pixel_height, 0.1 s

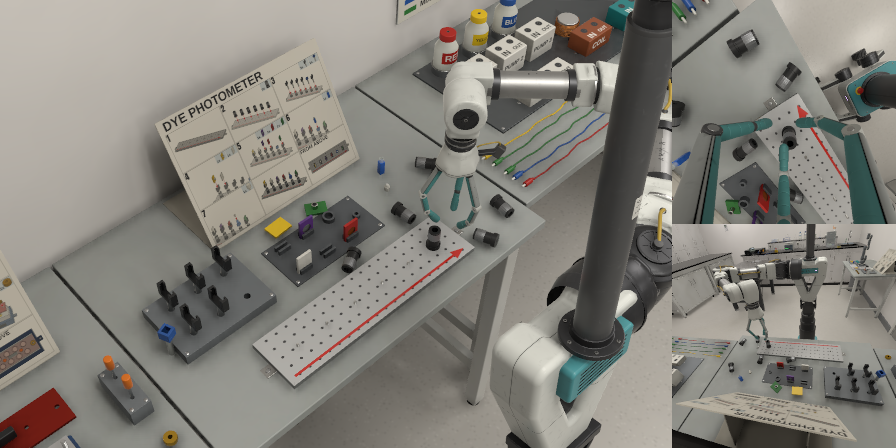R 230 1317 1198, 0 100 -1, -36 -1 -93, 42, tips 0 -27 200, 24 13 199, -24 13 199. Base. Camera 1406, 0 75 67, 100 0 0

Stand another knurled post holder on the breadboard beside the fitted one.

R458212085500435500501t500500500i500500500m500500500
